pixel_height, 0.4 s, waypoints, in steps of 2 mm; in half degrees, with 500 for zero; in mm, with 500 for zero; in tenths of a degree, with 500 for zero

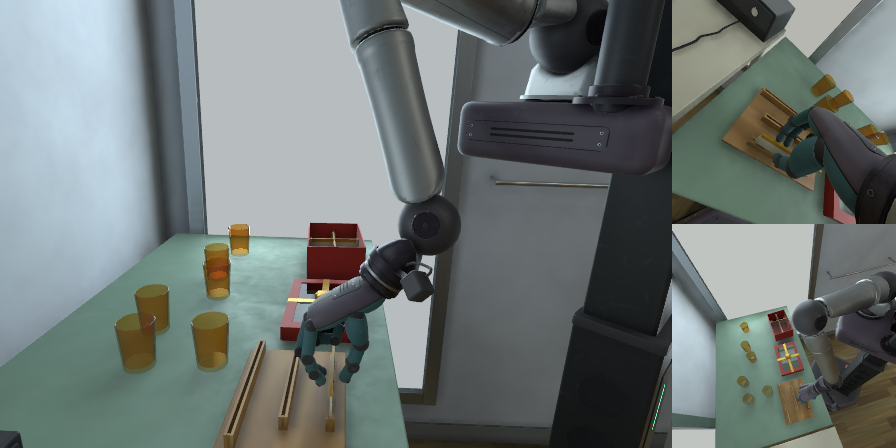R 6 348 487, 0 100 0, -100 0 2, 17, tips 15 31 124, 23 62 125, 6 62 124, -10 40 66, -22 39 60. Base. Camera 1210, 1 28 96, 100 -3 0

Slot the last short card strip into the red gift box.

R332371432500501500483t502514498i498491497m498491495r500500499l501500499 B499500500
